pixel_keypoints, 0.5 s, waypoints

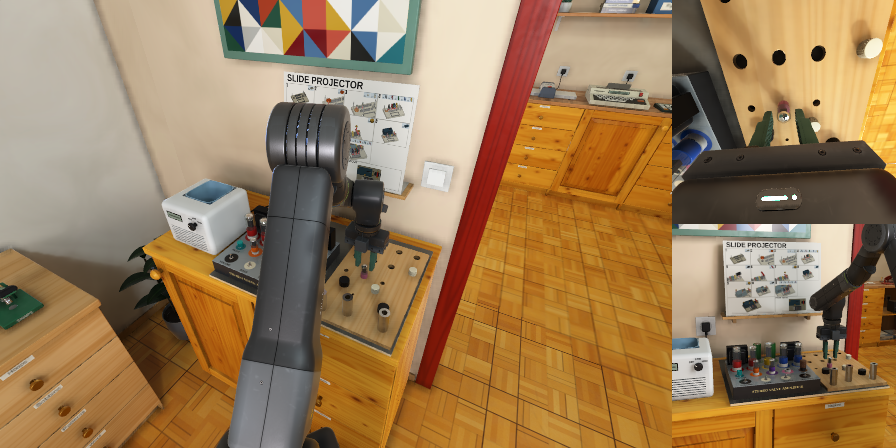R 83 114 903, 0 82 58, 89 26 -38, 32. Base. Camera 689, 0 -81 -58

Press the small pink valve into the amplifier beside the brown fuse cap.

R529520519520564517535573518
